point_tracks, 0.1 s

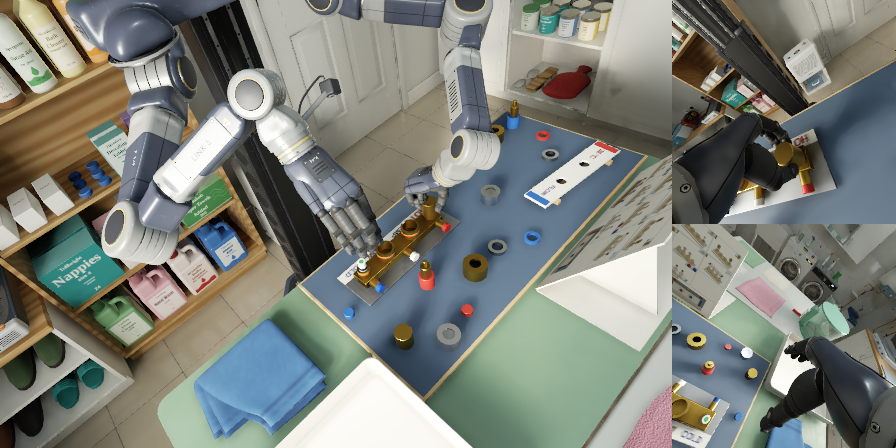R 21 -1 667, 22 66 72, 64 45 -62, 96, tips 15 -12 123, 21 106 124, 4 106 125, -13 107 122, -28 104 102. L 212 -43 960, 21 67 71, 75 35 -56, 26, tips 18 -26 124, 24 -68 125, 5 -66 125, -10 -43 56, -22 -42 51. Base. Camera 780, -22 -66 -71
0: (331.1, 164.4, 0.581)
1: (325.5, 206.3, 0.702)
2: (374.0, 239.6, 0.631)
3: (0.015, -0.012, 0.123)
4: (0.021, 0.106, 0.124)
5: (0.004, 0.106, 0.125)
6: (-0.013, 0.107, 0.122)
7: (-0.028, 0.104, 0.102)
10: (424.7, 163.5, 0.875)
11: (436.9, 207.3, 0.947)
12: (419.2, 200.7, 0.973)
13: (0.018, -0.026, 0.124)
14: (0.024, -0.068, 0.125)
15: (0.005, -0.066, 0.125)
16: (-0.010, -0.043, 0.056)
17: (-0.022, -0.042, 0.051)
base: (0.000, 0.000, 0.000)

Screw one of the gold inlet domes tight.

0: (331.1, 164.1, 0.581)
1: (325.5, 206.2, 0.703)
2: (373.9, 239.4, 0.631)
10: (424.3, 162.6, 0.876)
11: (433.5, 205.9, 0.952)
12: (422.5, 200.4, 0.971)
13: (0.010, -0.060, 0.110)
14: (0.021, -0.048, 0.118)
15: (0.005, -0.051, 0.118)
16: (-0.011, -0.043, 0.056)
17: (-0.021, -0.041, 0.052)
